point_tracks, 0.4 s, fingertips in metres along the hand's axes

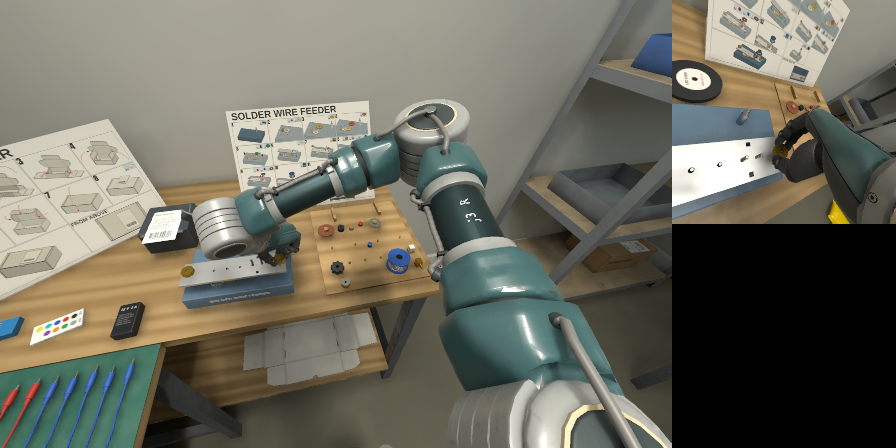R -130 74 588, -1 71 71, 45 -63 63, 13, tips 16 33 123, 24 60 125, 5 62 125, -11 43 56, -22 42 51. Base. Head -31 44. Camera 552, 0 -72 -70
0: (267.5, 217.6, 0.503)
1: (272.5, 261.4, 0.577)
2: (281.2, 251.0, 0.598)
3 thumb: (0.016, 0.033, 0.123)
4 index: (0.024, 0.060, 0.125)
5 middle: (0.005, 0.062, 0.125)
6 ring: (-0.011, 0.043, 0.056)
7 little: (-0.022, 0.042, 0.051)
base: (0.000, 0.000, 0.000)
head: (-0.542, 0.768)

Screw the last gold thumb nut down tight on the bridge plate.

0: (267.3, 217.3, 0.503)
1: (272.0, 261.4, 0.576)
2: (281.1, 250.5, 0.598)
3 thumb: (0.015, 0.031, 0.124)
4 index: (0.024, 0.061, 0.125)
5 middle: (0.002, 0.063, 0.125)
6 ring: (-0.010, 0.043, 0.056)
7 little: (-0.021, 0.041, 0.052)
head: (-0.541, 0.769)
